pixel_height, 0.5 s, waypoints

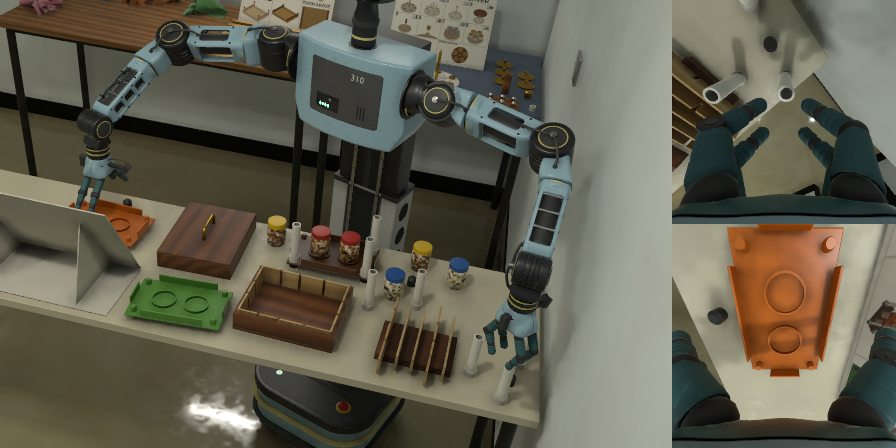R -528 1151 1721, 0 100 0, -27 0 -96, 112, tips 19 -94 113, 19 92 114, -19 95 113, -19 -92 114. L 460 1095 1163, 0 100 0, 56 0 -83, 35, tips 19 25 131, 19 -26 131, -19 -25 131, -19 25 131. Base. Camera 1247, 5 56 82, 100 -9 0

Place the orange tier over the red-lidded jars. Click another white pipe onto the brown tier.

R103206070500501500500t500504503i500498502m500495503r500502502 L501375089500500500501t500500500i500499500m500500500r500499500 B500500500
